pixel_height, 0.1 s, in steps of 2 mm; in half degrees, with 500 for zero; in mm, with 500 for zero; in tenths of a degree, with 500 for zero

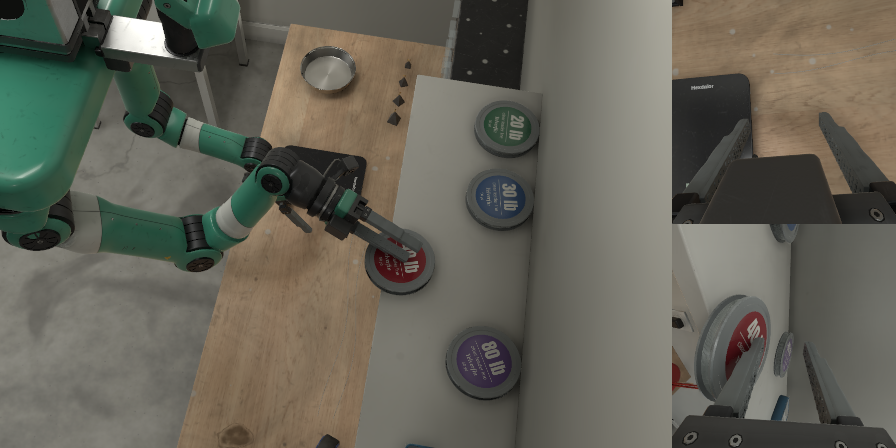R 134 1191 578, 86 30 -42, 26 -96 -13, 45. L -34 1690 918, 47 88 -9, -18 0 -98, 80. Base. Camera 2674, 1 89 46, 100 -2 0

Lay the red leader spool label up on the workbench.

R402249740500500501501 L309211492 B500500500
